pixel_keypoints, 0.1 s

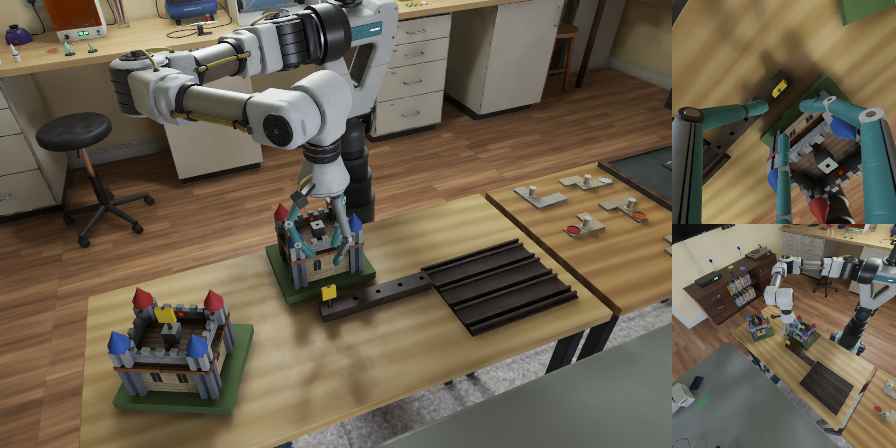R -16 50 866, 3 78 62, -57 -50 65, 43, tips 0 -28 200, 24 14 199, -25 14 200. Base. Camera 720, -4 -79 -61

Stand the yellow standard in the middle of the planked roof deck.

R487490514497582509484551514t500500500i500500500m500500500 B500500500
